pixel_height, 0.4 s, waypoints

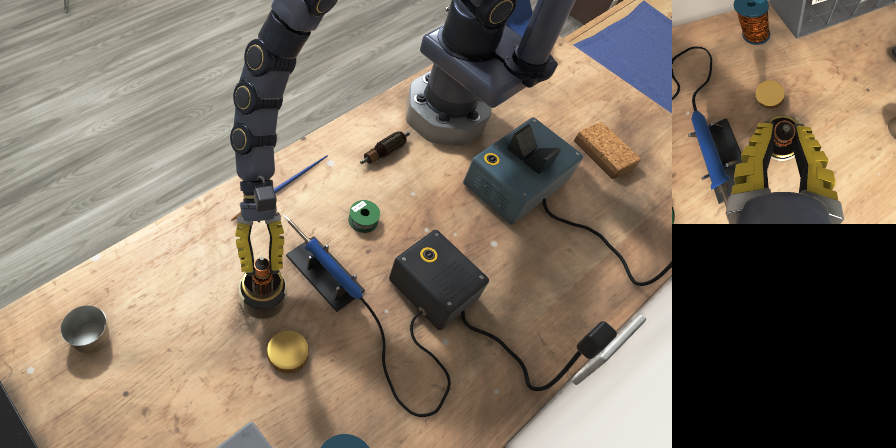R -45 748 433, 10 68 -72, -99 1 -12, 17. Camera 852, 7 83 56, 100 -8 0

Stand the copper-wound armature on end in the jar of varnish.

R261260104500500500540
